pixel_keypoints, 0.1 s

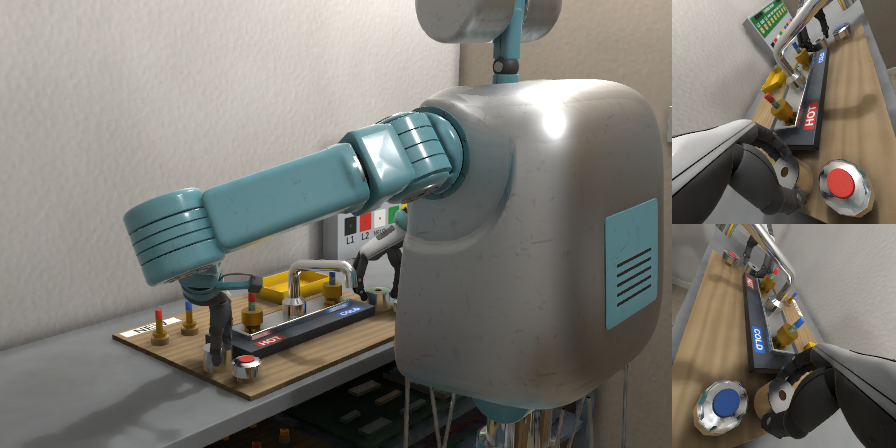R 85 136 1617, 0 97 23, -100 2 -7, 46, tips 15 16 124, 24 77 126, 7 77 125. L -191 205 1325, 0 97 23, 4 23 -97, 45, tips 15 -16 124, 24 -76 125, 7 -77 125. Base. Camera 546, 0 -97 -23

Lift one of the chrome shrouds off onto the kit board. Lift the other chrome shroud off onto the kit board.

R542513500560600500523601500t500495500i500504500m500504500 L380581500381699497385674503t500505500i500496500m500495500 B500500500
